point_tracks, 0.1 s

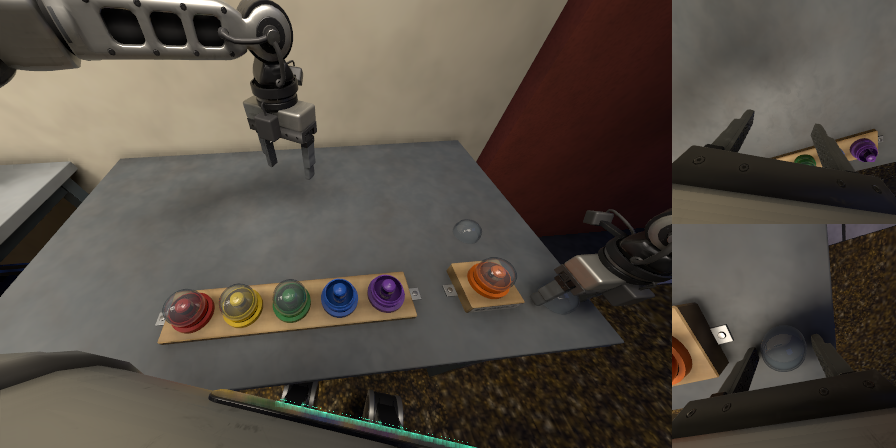R 425 138 424, 0 63 77, 100 -6 5, 74. L -92 -117 450, 0 64 77, 89 35 -30, 80. Base. Head 10 51. Camera 430, 0 -63 -77
0: (622.3, 264.7, 0.331)
1: (535.7, 297.7, 0.422)
2: (582.4, 293.8, 0.427)
10: (277.0, 101.6, 0.358)
11: (310.6, 171.7, 0.435)
12: (269.2, 157.9, 0.465)
base: (0.000, 0.000, 0.000)
head: (0.176, 0.885)

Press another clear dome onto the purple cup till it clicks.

0: (622.3, 264.8, 0.331)
1: (535.6, 297.7, 0.422)
2: (582.3, 293.7, 0.427)
10: (277.1, 101.7, 0.358)
11: (310.6, 171.7, 0.436)
12: (269.3, 157.9, 0.465)
head: (0.173, 0.883)
